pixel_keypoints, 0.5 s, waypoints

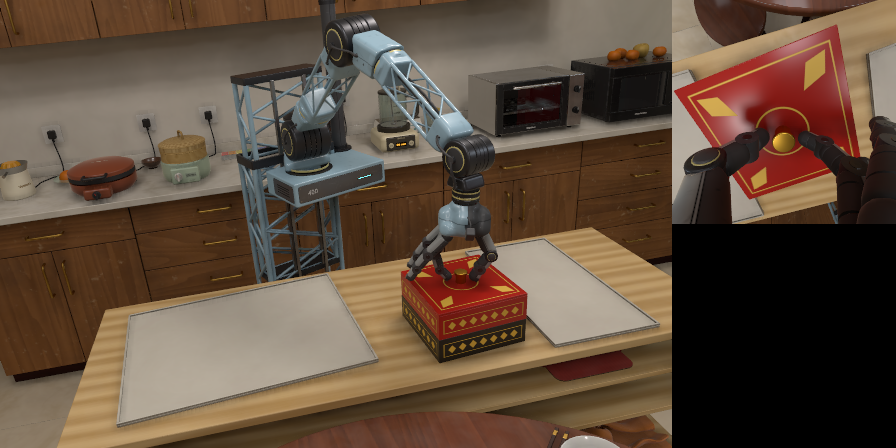R 286 111 1293, 3 92 40, -99 -2 13, 38, tips 0 -32 175, 30 113 166, 0 29 178, -30 111 167. Base. Camera 782, -9 -92 -39

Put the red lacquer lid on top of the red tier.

R626480492636553492608552493t500494501i500511492m500501500r500513490 B500500500
